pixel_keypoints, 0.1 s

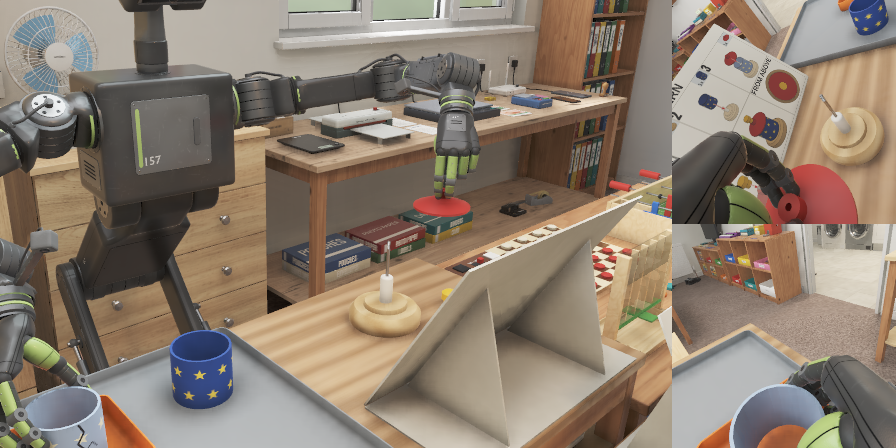R -316 224 776, 67 73 9, -25 35 -90, 78, tips 14 1 124, 20 94 125, 4 95 125, -12 91 122, -27 90 109. L 196 -63 1224, -2 93 36, 12 -35 93, 16, tips 15 -30 124, 24 -62 125, 6 -60 124, -10 -43 56, -22 -41 51. Base. Camera 1373, 3 -93 -36

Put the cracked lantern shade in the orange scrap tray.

R156688506250766498206832515t500513500i500490500m500497500r500499500l499502499 L611350500605444495606449506t502488497i498509497m500504498r500500500l500500500 B500500500
